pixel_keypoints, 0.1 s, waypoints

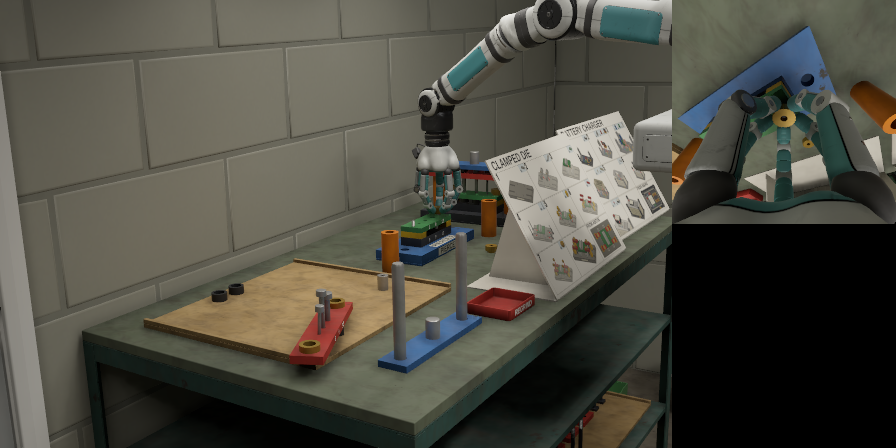R 249 -44 2064, 4 97 23, 87 8 -49, 25, tips 0 -19 147, 19 -6 146, 12 17 147, -13 17 146, -20 -7 147. Base. Camera 544, -4 -97 -23

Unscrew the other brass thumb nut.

R600399500595472496606472504t500506496i492502496m495492494r505494496l510503494 B500500500
